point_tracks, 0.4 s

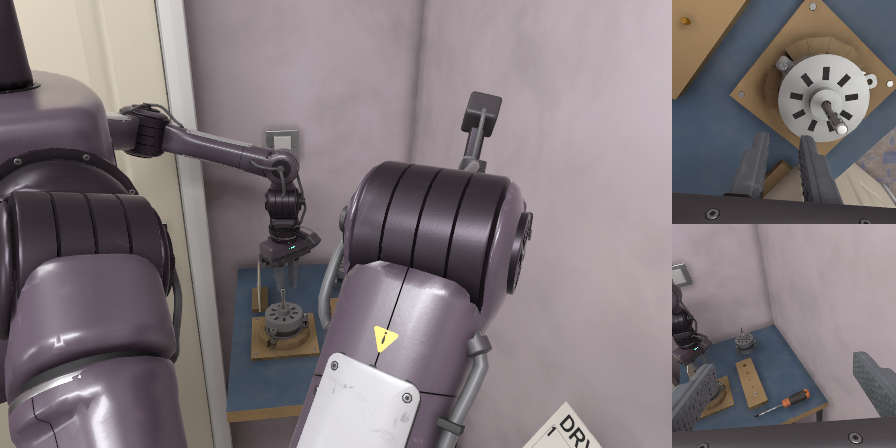R 123 -13 514, 19 -8 98, 98 13 -18, 110. L -114 141 1097, -1 91 42, -72 29 -63, 24. Base. Camera 707, 1 -91 -42
0: (453.7, 218.8, 0.397)
1: (388.3, 203.5, 0.526)
2: (510.0, 218.2, 0.502)
10: (284.0, 237.4, 1.046)
11: (278.3, 287.1, 1.083)
12: (293.2, 280.1, 1.110)
base: (0.000, 0.000, 0.000)

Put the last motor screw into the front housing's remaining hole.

0: (456.1, 219.6, 0.397)
1: (390.0, 203.8, 0.526)
2: (511.8, 218.7, 0.502)
10: (316.9, 253.2, 1.015)
11: (311.7, 304.8, 1.049)
12: (322.2, 295.3, 1.083)
